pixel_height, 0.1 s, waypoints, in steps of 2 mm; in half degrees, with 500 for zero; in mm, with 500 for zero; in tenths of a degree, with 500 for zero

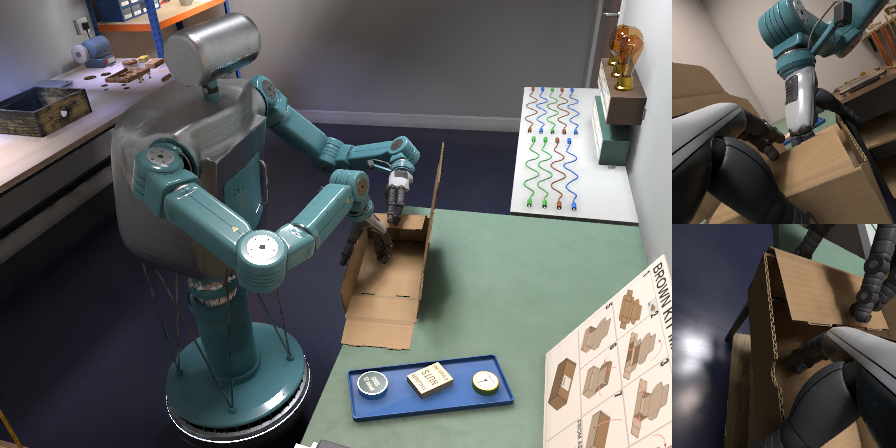R 4 785 1102, -27 94 -20, 78 34 53, 96, tips 16 -12 123, 21 106 124, 4 107 125. L 78 741 1204, -25 79 -56, -7 56 83, 88, tips 16 7 124, 21 -103 125, 4 -89 125. Base. Camera 1582, -4 52 85, 100 8 0

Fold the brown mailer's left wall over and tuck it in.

R362261394498500504500t500499500i500500500m500522494 L389220417505506488498t500500500i500500500m500505500 B500500500
